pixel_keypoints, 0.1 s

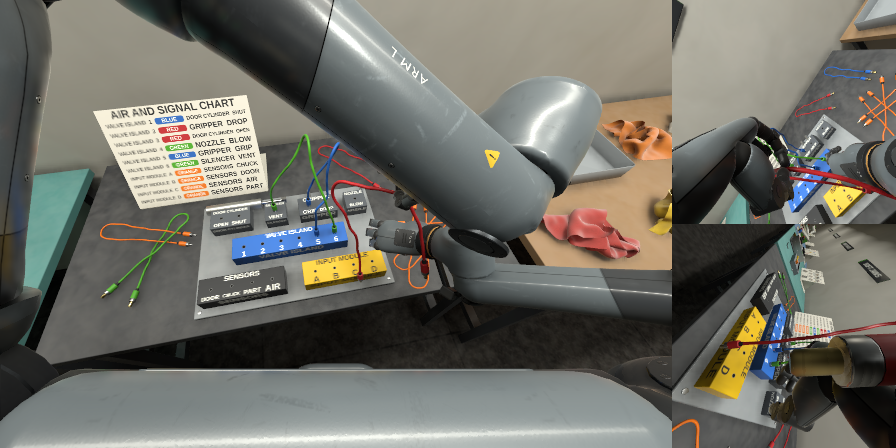R 123 35 634, 5 -4 100, -99 -13 4, 24, tips 17 26 124, 25 67 125, 6 67 125, -14 68 121. L 93 -48 423, -34 54 77, 12 83 -54, 0, tips 17 -36 108, 24 -52 109, 6 -45 64, -14 -43 56. Base. Head 0 57. Camera 715, 0 -54 -84

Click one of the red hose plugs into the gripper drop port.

R558574464554551472539550469t500500500i500499500r500500500 L603357513557455511554440510t501493497i499507495m500500500r500500500 B500500500
